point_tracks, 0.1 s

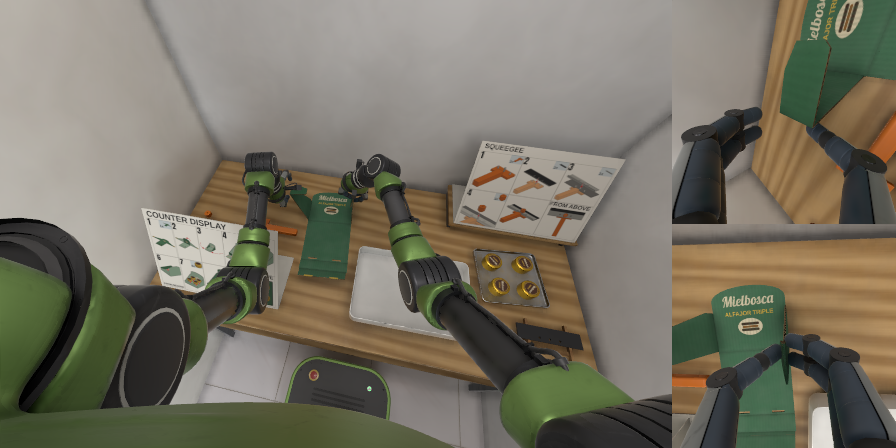R 61 -98 972, 1 26 97, 99 10 -3, 1, tips 0 -9 143, 12 9 145, -12 9 145. L -178 -130 983, 12 -17 98, -1 98 17, 48, tips 0 33 145, 12 -32 147, -12 -32 147. Base. Head 12 58. Camera 922, 0 -53 -85
0: (354.2, 182.0, 0.856)
1: (349.1, 195.2, 0.972)
2: (355.1, 195.8, 0.972)
3: (0.000, -0.009, 0.143)
4: (0.012, 0.009, 0.145)
5: (-0.012, 0.009, 0.145)
10: (274.5, 188.5, 0.866)
11: (285.9, 196.4, 0.989)
12: (285.5, 177.4, 0.977)
13: (0.000, 0.033, 0.145)
14: (0.012, -0.032, 0.147)
15: (-0.012, -0.032, 0.147)
base: (0.000, 0.000, 0.000)
head: (0.207, 1.011)

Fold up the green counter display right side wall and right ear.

0: (354.3, 182.5, 0.858)
1: (349.4, 195.7, 0.974)
2: (355.0, 196.3, 0.973)
3: (0.000, 0.000, 0.140)
4: (0.012, 0.002, 0.143)
5: (-0.012, 0.000, 0.141)
10: (277.4, 188.6, 0.863)
11: (288.5, 196.4, 0.987)
12: (287.8, 177.4, 0.975)
